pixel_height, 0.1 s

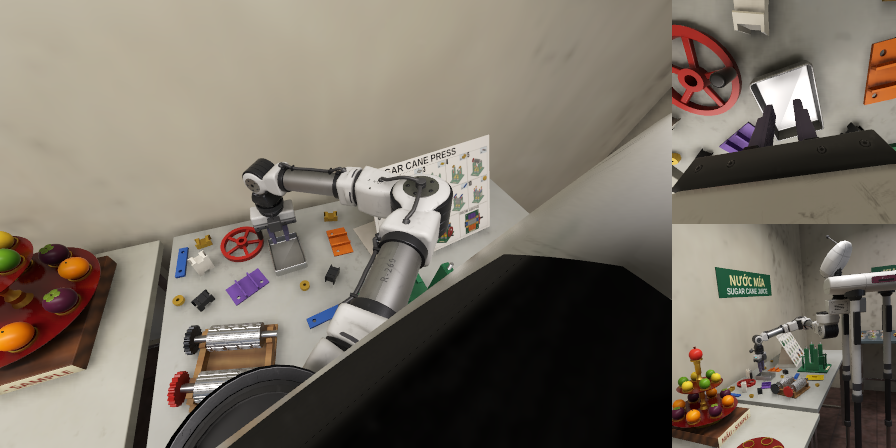R -163 594 469, 4 100 -1, 97 -3 26, 26. Base. Head -34 49. Camera 663, 0 75 66, 100 0 0

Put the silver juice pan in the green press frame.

R272242077500492502500 B500500500 E501500
